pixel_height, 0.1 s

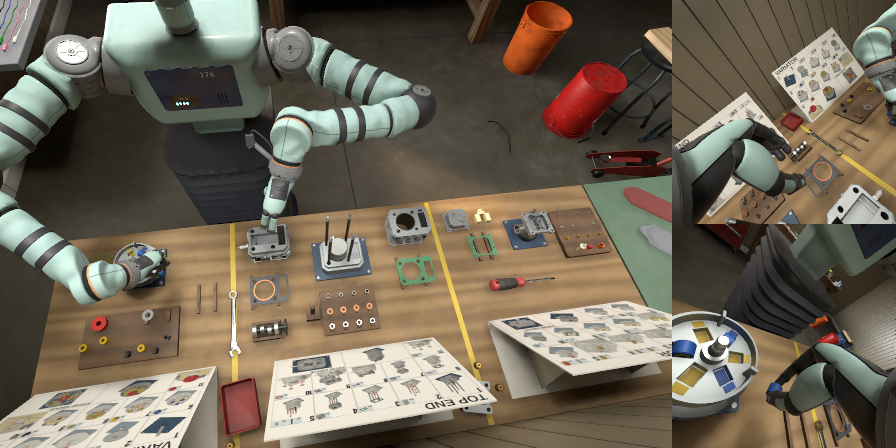R -413 884 294, 0 100 -1, 54 1 84, 3, tips 13 27 104, 13 48 105, 5 37 56. L -118 686 355, -26 96 1, 3 0 100, 30, tips 13 -18 105, 18 -61 105, 4 -60 105. Base. Camera 965, 4 89 44, 100 -5 0

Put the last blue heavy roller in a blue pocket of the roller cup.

R141264104501522499497t502514496i502486495m500500499 L266216279500500500501t500500500i500500500m500499500 B500500500
